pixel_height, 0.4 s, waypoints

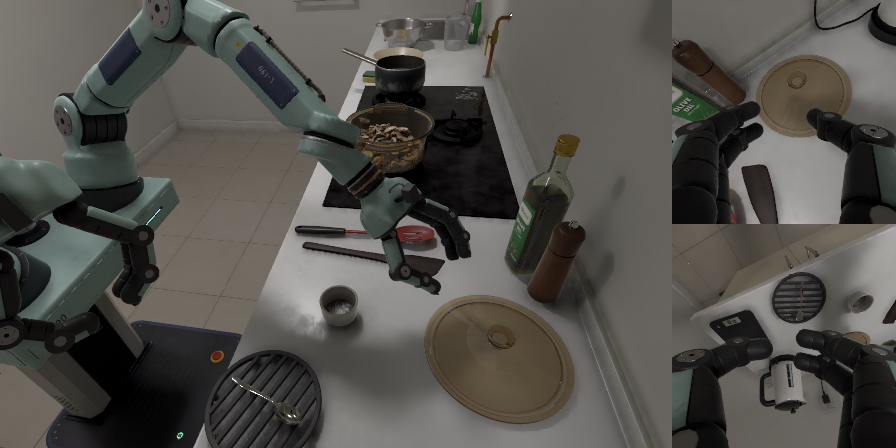R -257 310 242, 36 93 -13, 58 -11 81, 24, tips 0 -24 159, 15 23 160, -15 23 161. L 150 462 431, 64 67 -37, -64 20 -74, 57, tips 0 40 177, 15 -39 178, -15 -39 178. Camera 581, -4 64 77, 100 6 0

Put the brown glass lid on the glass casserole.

R113310271500500500500t500501500i500500500m500500500 L484312084497501500499t500500500i500500500m500500500
